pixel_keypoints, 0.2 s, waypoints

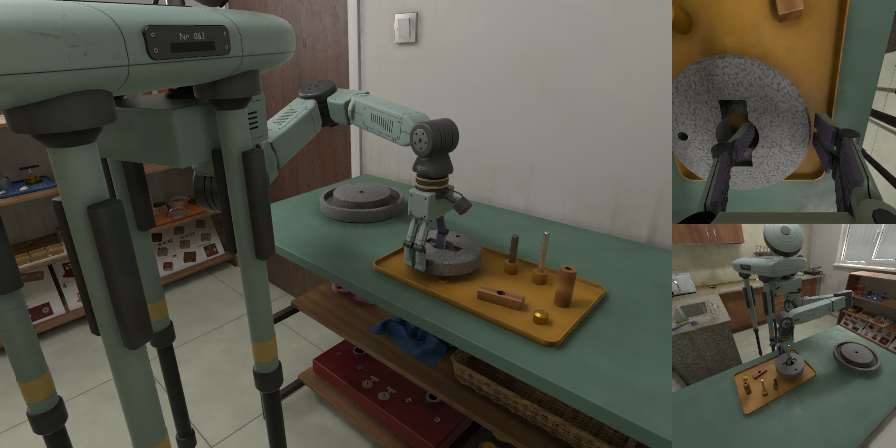R 194 64 929, 3 92 38, -73 29 -62, 74. Base. Camera 474, -4 -92 -39

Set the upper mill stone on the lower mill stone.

R593472505605540507576564503 B500500500
